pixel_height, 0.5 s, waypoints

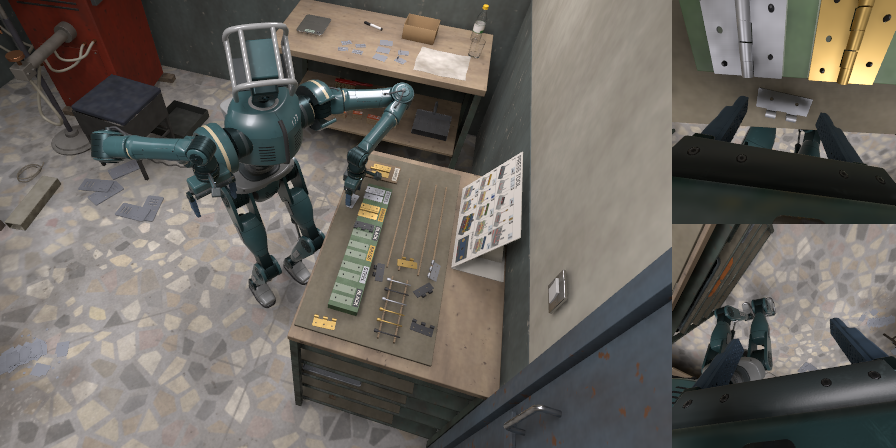R -308 967 806, 0 100 0, -77 0 -64, 110. L 134 1267 1121, 0 100 0, -43 0 -90, 87. Base. Camera 1317, 4 79 61, 100 -5 0

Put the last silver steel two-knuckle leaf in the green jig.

R215202350 L352199024500501499500
